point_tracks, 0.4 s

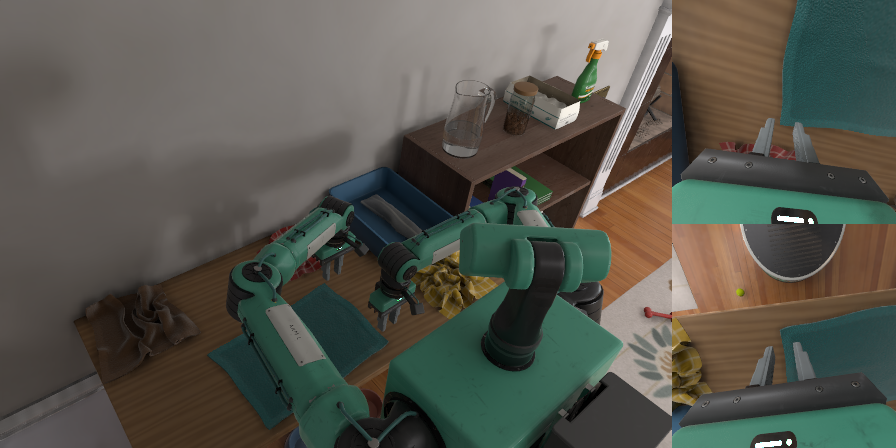R 128 243 1363, -6 76 65, -77 38 -51, 28. L -11 131 1485, -5 76 65, -78 38 -50, 28. Base. Camera 1158, 4 -75 -66
0: (392.5, 288.0, 1.285)
1: (393.3, 316.3, 1.375)
2: (379.4, 325.5, 1.351)
10: (333.0, 238.5, 1.407)
11: (323.8, 275.0, 1.473)
12: (337.8, 267.5, 1.498)
base: (0.000, 0.000, 0.000)

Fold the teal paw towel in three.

0: (387.9, 295.8, 1.322)
1: (387.1, 324.0, 1.411)
2: (373.8, 332.7, 1.384)
10: (331.9, 248.1, 1.442)
11: (321.9, 284.1, 1.504)
12: (335.4, 276.8, 1.530)
